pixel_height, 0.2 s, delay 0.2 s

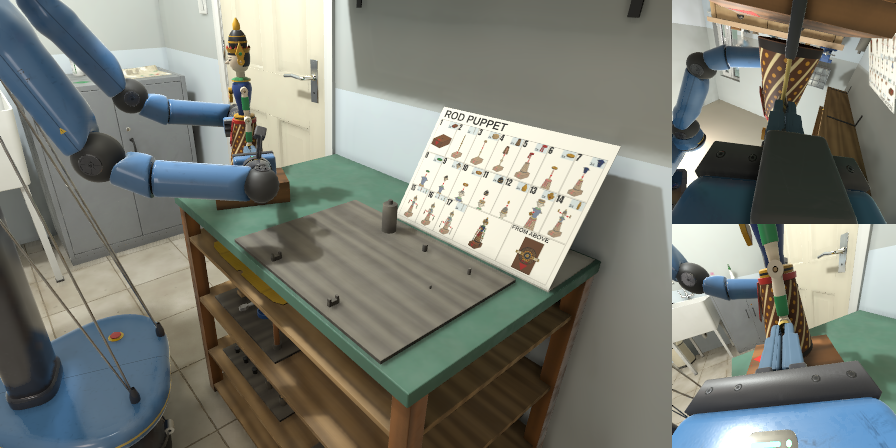R -218 361 1107, -27 0 96, 96 -1 27, 6. L -262 359 1265, 28 0 -96, 96 -1 28, 6. Base. Camera 520, 0 45 89, 100 0 0

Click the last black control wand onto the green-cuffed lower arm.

R248150159500500500502 L243135161500501500502 B500500500
